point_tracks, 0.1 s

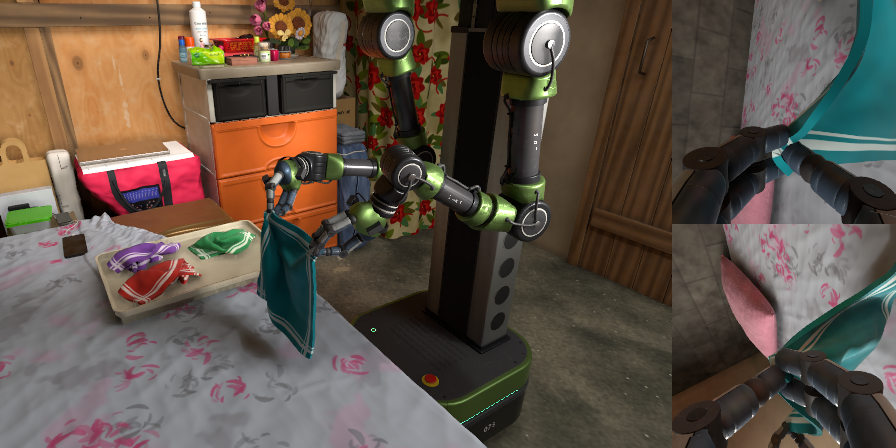R -153 -35 1109, -28 77 -58, 37 64 67, 0, tips 0 -5 145, 12 3 147, -12 4 147. L -35 51 948, -86 50 -3, 38 69 62, 0, tips 0 6 145, 12 -3 147, -12 -2 147. Base. Camera 1192, 0 -91 -41
0: (288.1, 173.2, 1.178)
1: (269.3, 205.8, 1.103)
2: (273.2, 211.3, 1.116)
3: (0.000, -0.005, 0.145)
4: (0.012, 0.003, 0.147)
5: (-0.012, 0.004, 0.147)
10: (368.4, 218.1, 0.952)
11: (320.0, 250.8, 0.954)
12: (316.1, 244.4, 0.942)
13: (0.000, 0.006, 0.145)
14: (0.012, -0.003, 0.147)
15: (-0.012, -0.002, 0.147)
base: (0.000, 0.000, 0.000)

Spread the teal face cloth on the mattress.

0: (289.0, 175.9, 1.182)
1: (270.6, 209.1, 1.107)
2: (275.3, 214.3, 1.120)
3: (0.000, 0.023, 0.127)
4: (0.012, -0.021, 0.134)
5: (-0.012, -0.020, 0.134)
10: (369.2, 217.0, 0.948)
11: (321.0, 250.4, 0.951)
12: (316.8, 243.8, 0.939)
13: (0.000, -0.021, 0.128)
14: (0.012, 0.020, 0.134)
15: (-0.012, 0.021, 0.133)
